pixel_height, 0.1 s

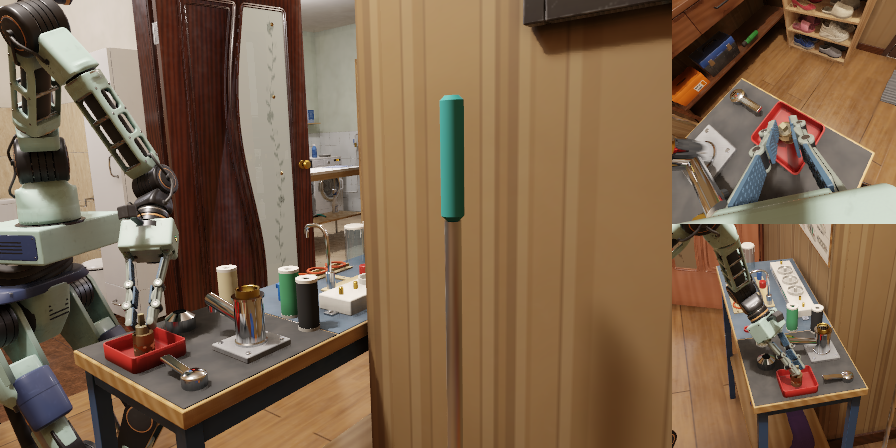R -349 292 849, 6 75 -66, -99 -1 -11, 20. Camera 365, -1 17 99, 100 5 0

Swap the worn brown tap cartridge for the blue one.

R142316070500500500490
